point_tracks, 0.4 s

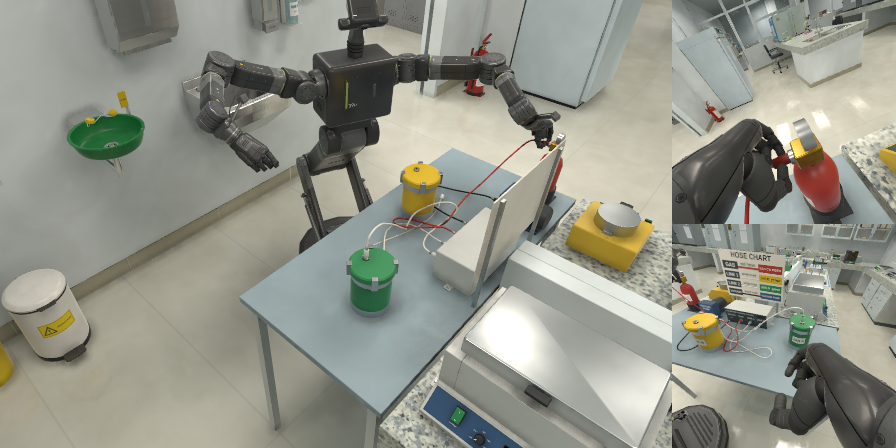R -201 -187 1486, 38 42 83, 69 47 -55, 15, tips 18 26 107, 17 68 108, 6 44 75, -10 40 66, -21 39 59. L 762 -282 1753, 32 79 53, -65 59 -48, 1, tips 14 -36 105, 19 -58 107, 6 -46 63, -10 -44 56, -22 -42 51. Base. Camera 1126, 0 -76 -64
0: (249.4, 140.6, 1.387)
1: (266.3, 160.1, 1.496)
2: (273.4, 164.6, 1.477)
3: (0.018, 0.026, 0.107)
4: (0.017, 0.068, 0.108)
5: (0.006, 0.044, 0.075)
6: (-0.010, 0.040, 0.066)
7: (-0.021, 0.039, 0.059)
10: (541.6, 115.5, 1.690)
11: (543.5, 146.8, 1.748)
12: (546.0, 143.8, 1.758)
13: (0.014, -0.036, 0.105)
14: (0.019, -0.058, 0.107)
15: (0.006, -0.046, 0.063)
16: (-0.010, -0.044, 0.056)
17: (-0.022, -0.042, 0.051)
base: (0.000, 0.000, 0.000)

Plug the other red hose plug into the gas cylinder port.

0: (250.1, 141.2, 1.386)
1: (266.9, 160.6, 1.495)
2: (274.0, 165.2, 1.475)
3: (0.017, 0.026, 0.107)
10: (542.6, 114.6, 1.691)
11: (542.4, 146.1, 1.751)
12: (545.5, 143.6, 1.760)
13: (0.021, -0.056, 0.093)
14: (0.022, -0.039, 0.095)
15: (0.006, -0.045, 0.063)
16: (-0.010, -0.044, 0.055)
base: (0.000, 0.000, -0.001)
